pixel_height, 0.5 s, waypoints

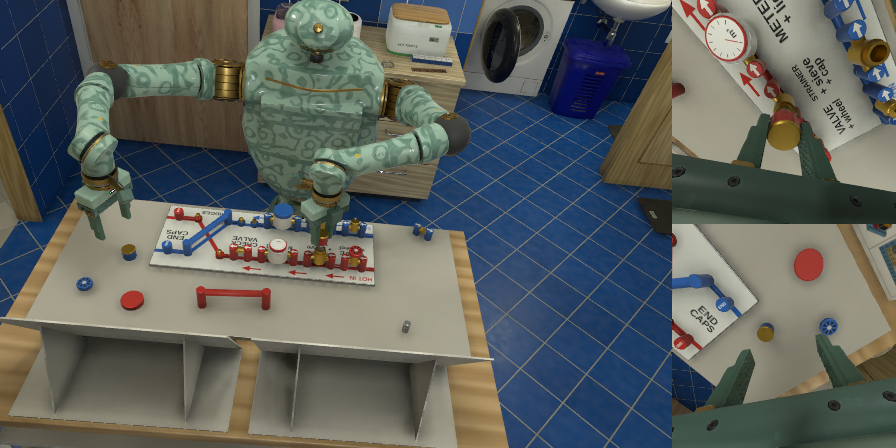R -403 872 874, 1 100 0, -45 1 -90, 69. L 65 917 930, 1 100 0, 77 0 64, 32. Base. Camera 1045, 7 68 73, 99 -11 0

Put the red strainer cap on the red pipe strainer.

R112223173 L320242106500500500488 B500500500
